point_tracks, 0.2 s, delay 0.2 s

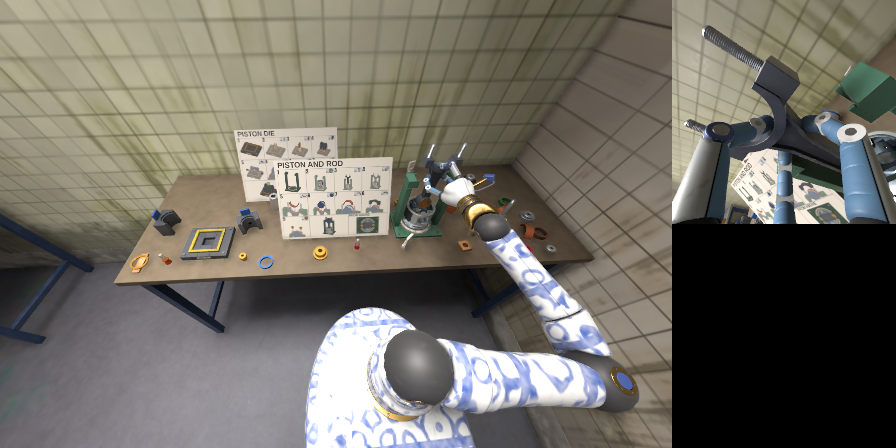R 332 -170 730, -23 -72 66, 0 68 74, 36, tips 0 -21 146, 22 18 146, -25 16 146. Base. Camera 751, 0 -63 -78
0: (459.0, 194.3, 0.652)
1: (439.9, 163.5, 0.710)
2: (434.1, 178.1, 0.751)
3: (0.000, -0.021, 0.146)
4: (0.022, 0.018, 0.146)
5: (-0.025, 0.016, 0.146)
base: (0.000, 0.000, 0.000)

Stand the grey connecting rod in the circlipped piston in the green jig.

0: (453.6, 196.3, 0.675)
1: (437.1, 167.3, 0.737)
2: (433.5, 177.3, 0.768)
3: (0.001, 0.001, 0.134)
4: (-0.016, -0.008, 0.114)
5: (0.016, -0.008, 0.113)
